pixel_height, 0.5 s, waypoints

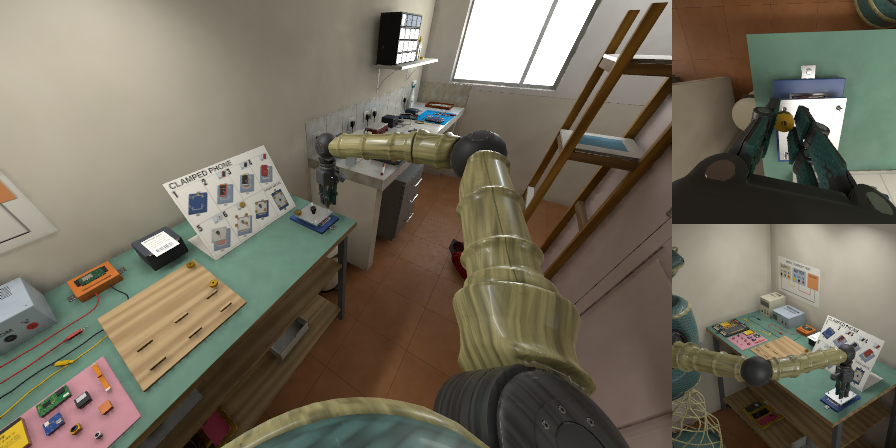R -33 538 836, 0 100 0, -80 0 -60, 22. Base. Camera 634, 0 62 78, 100 0 0

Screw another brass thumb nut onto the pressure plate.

R327202080500500500491 B501500500
